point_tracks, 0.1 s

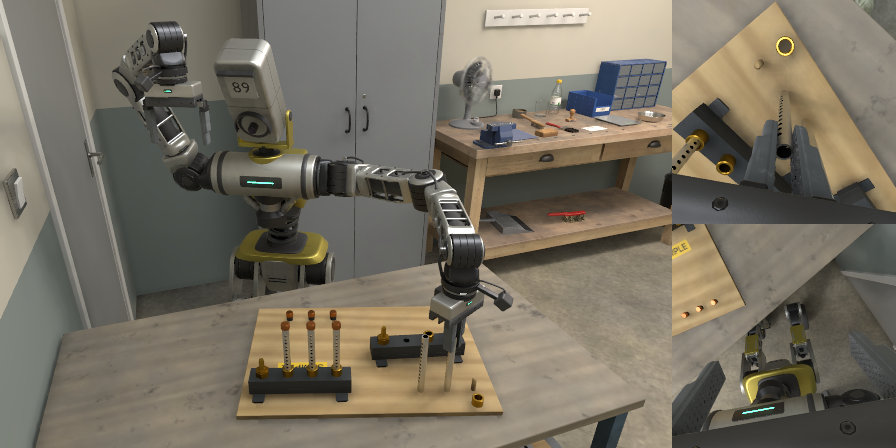R -345 -191 1087, 1 90 43, -99 -6 14, 110. L 231 235 972, 1 90 44, -75 29 -60, 13. Base. Camera 770, -1 -90 -43
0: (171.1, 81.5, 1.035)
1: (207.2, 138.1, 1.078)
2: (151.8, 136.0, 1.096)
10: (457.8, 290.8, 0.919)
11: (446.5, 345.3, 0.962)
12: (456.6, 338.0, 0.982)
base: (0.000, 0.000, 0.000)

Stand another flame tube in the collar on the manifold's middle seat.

10: (458.1, 288.1, 0.917)
11: (448.8, 341.4, 0.963)
12: (454.9, 337.0, 0.975)
